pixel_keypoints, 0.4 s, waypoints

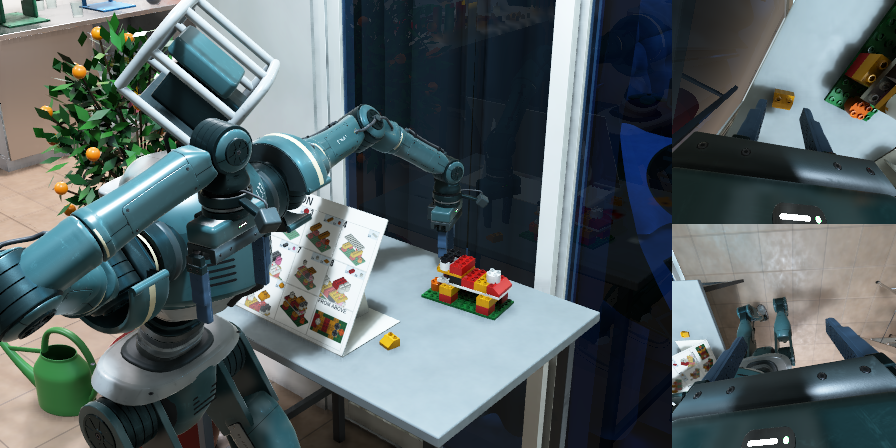R -136 93 1152, 3 91 41, -54 36 -76, 110. L 273 61 2130, 3 91 40, -40 38 -83, 47. Base. Camera 988, -3 -91 -41

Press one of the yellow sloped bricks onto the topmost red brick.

R391480500 L609471502604546501612530502 B500500500
